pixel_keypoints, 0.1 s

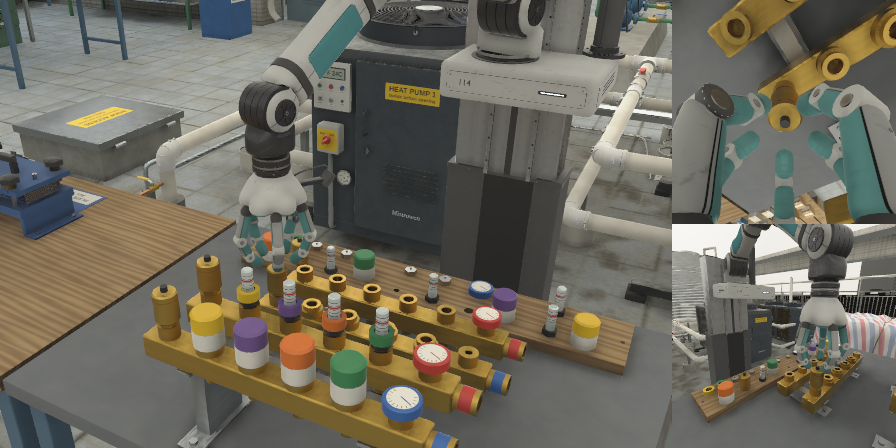R -100 50 1107, 0 89 45, -44 41 -80, 45, tips 0 -31 147, 29 -10 146, 18 25 146, -18 25 146, -29 -9 146. Base. Camera 712, 0 -89 -45

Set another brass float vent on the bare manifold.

R438433507448517510433546503t500500500i501500500m500500500r500500500l500499500 B500500500
